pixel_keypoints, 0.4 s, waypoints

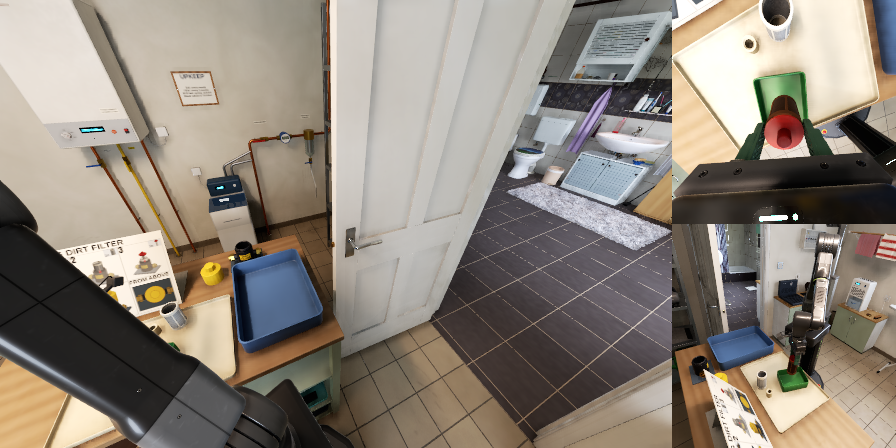R -563 313 584, 0 82 58, 100 -5 6, 52. Base. Camera 779, 0 -82 -58

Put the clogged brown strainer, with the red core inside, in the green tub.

R272659568285695561309693560 B500500500
